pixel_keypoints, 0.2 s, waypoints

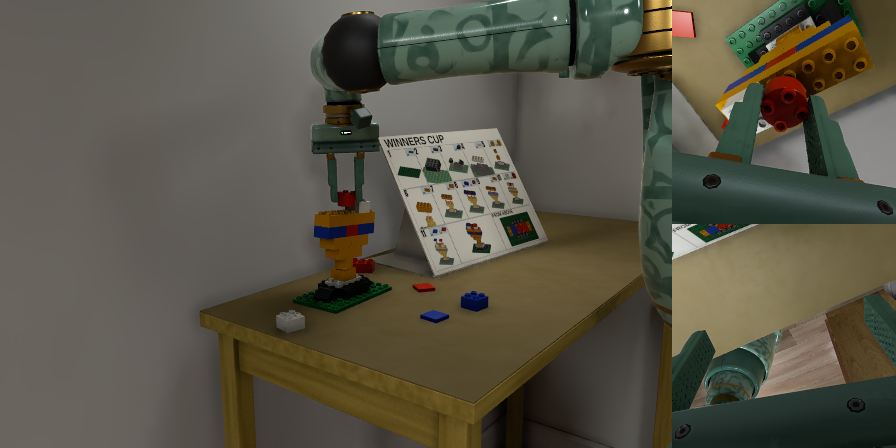R 537 -332 1340, 2 98 19, 81 -13 57, 110. L 18 -51 1048, 3 98 22, -100 5 -8, 31. Base. Camera 1134, -2 -98 -19

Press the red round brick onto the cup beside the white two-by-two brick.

R743189501722273501758275501 L506370505496475501519474500 B500500500
